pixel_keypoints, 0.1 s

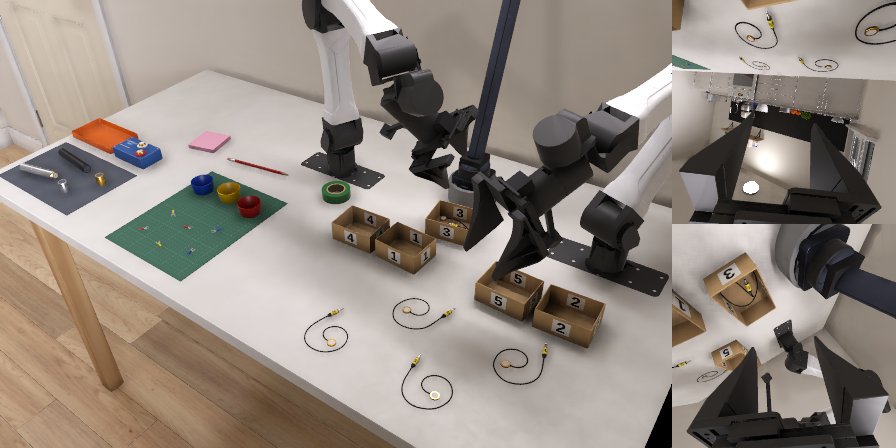R 215 -104 1174, 73 59 34, 48 -80 35, 75. L 225 53 963, -79 61 3, 38 53 -76, 75. Camera 773, -7 -80 -60

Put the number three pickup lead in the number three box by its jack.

R568349502604440497625381497 L709479500
